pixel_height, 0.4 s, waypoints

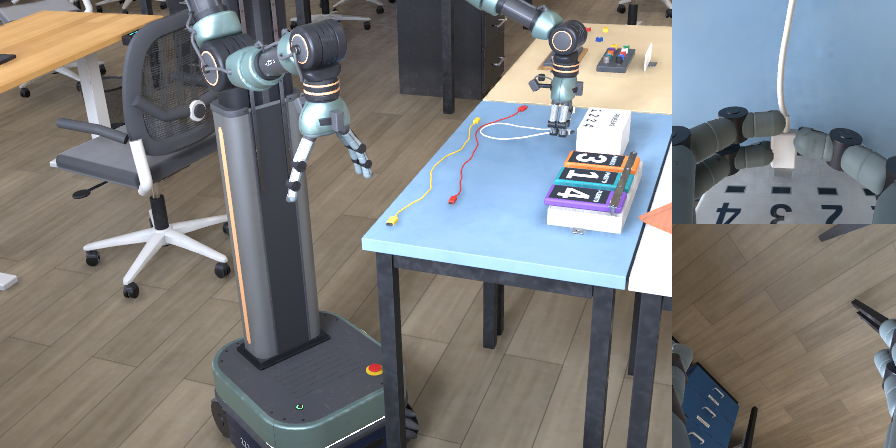R -55 605 1373, 0 100 0, 81 0 58, 126, tips 0 -75 146, 12 74 147, -12 74 147. L 485 800 1998, -2 100 -1, 45 2 89, 8, tips 0 15 129, 12 -7 130, -12 -13 130. Base. Camera 839, -3 45 89, 100 7 0

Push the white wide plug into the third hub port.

R328179234 L562132042496504514492t500483489i500513492m500515492 B500500500
